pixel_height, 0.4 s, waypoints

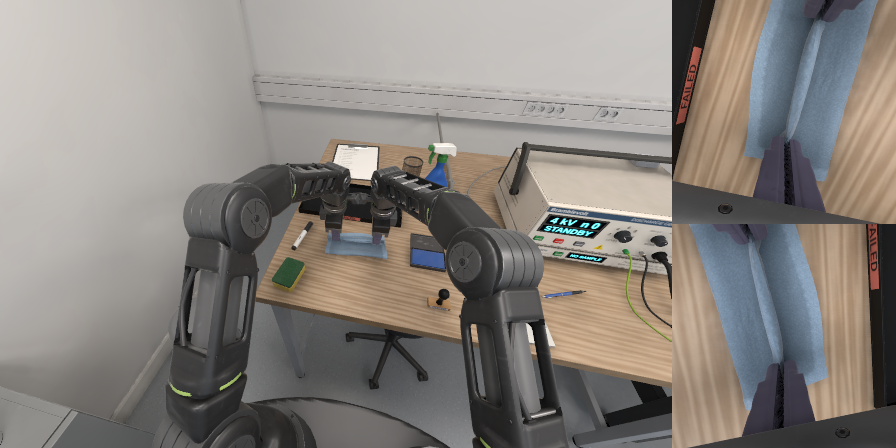R 133 635 573, 2 99 16, 11 -16 98, 4. L 0 634 589, 2 99 16, -11 16 -98, 4. Camera 680, 0 70 71, 100 0 0

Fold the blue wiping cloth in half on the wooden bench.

R375241028501500500501 L335237029501500500501
